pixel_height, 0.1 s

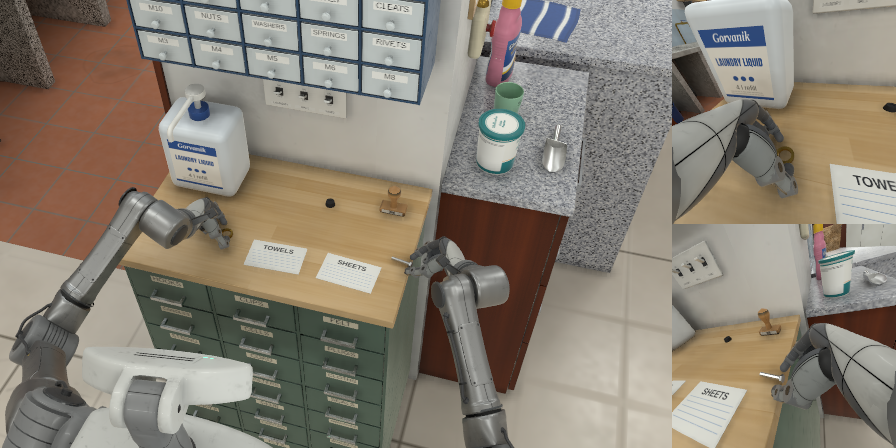R 144 1231 1007, -72 64 26, 35 0 94, 13, tips 15 30 134, 17 71 135, 7 47 80, -10 44 71. L -277 1239 1114, 48 87 12, 24 0 -97, 23, tips 15 -23 122, 17 -77 124, 7 -47 80, -11 -43 72. Camera 1248, -1 74 67, 100 2 0

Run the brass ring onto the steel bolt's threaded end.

R411262016500500500499t500500500i499501501m500500500r500500500 L226231008500500500499t500500500i500500500m500500501r500499500
